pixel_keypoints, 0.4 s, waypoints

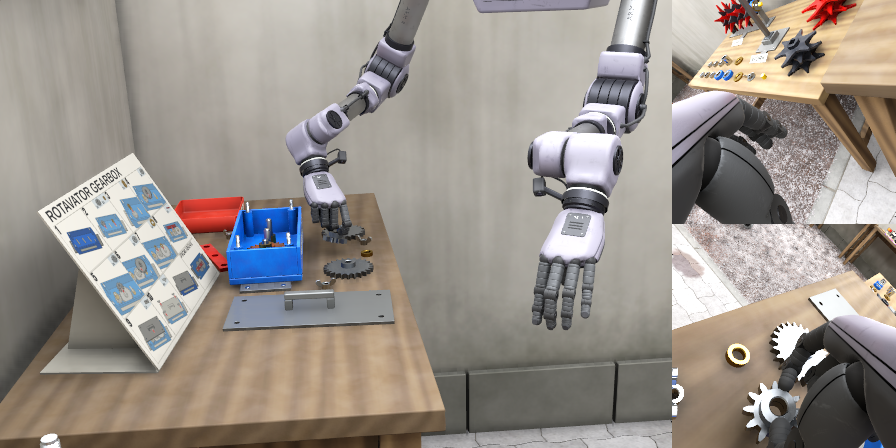R -2 23 1670, 6 96 29, 38 25 -89, 13, tips 15 26 109, 22 63 109, 5 45 63, -12 43 56, -28 40 51. L 324 116 1117, 5 96 29, 55 -27 79, 96, tips 15 12 123, 26 -105 124, 5 -106 125, -16 -106 122, -40 -102 103. Base. Camera 1369, -5 -96 -29

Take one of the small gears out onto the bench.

R497453505498529502502533509t503511495i499490495m500500500r500500500l500499501 L722500500
